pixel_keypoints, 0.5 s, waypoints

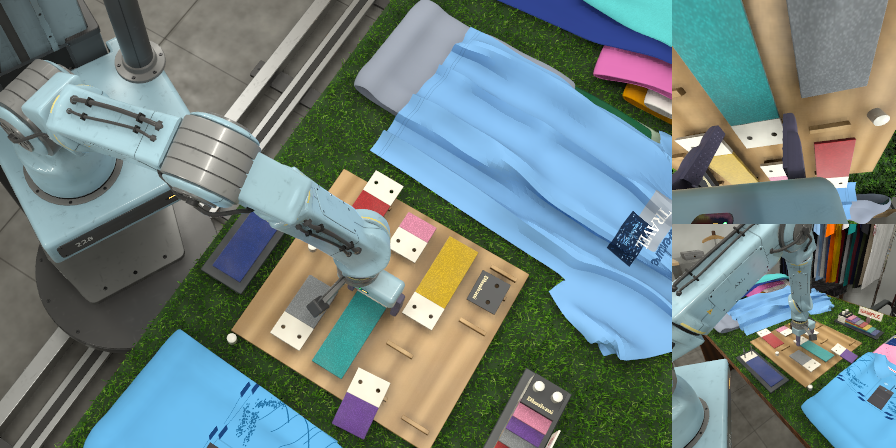R 33 104 1463, -3 39 92, -85 -50 19, 72. Base. Camera 2179, 2 -39 -92

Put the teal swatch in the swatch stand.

R523557503530602506510585499
